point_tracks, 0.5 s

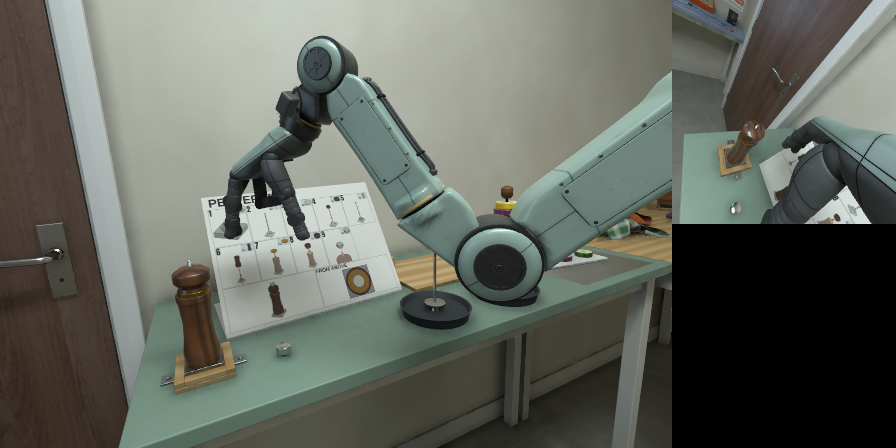R -116 9 535, 6 98 19, -91 -3 42, 115, tips 20 -13 147, 31 122 150, 8 126 150, -14 49 80. Base. Camera 325, -6 -98 -19
0: (256.3, 153.6, 0.512)
1: (299.6, 229.6, 0.507)
2: (232.2, 226.9, 0.563)
3: (0.020, -0.013, 0.147)
4: (0.031, 0.122, 0.150)
5: (0.008, 0.126, 0.150)
6: (-0.014, 0.049, 0.080)
base: (0.000, 0.000, 0.000)

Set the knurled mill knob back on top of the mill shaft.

0: (265.4, 193.8, 0.527)
1: (299.2, 267.3, 0.528)
2: (247.9, 262.4, 0.572)
3: (0.020, 0.009, 0.149)
4: (0.031, 0.110, 0.150)
5: (0.008, 0.109, 0.150)
6: (-0.013, 0.048, 0.080)
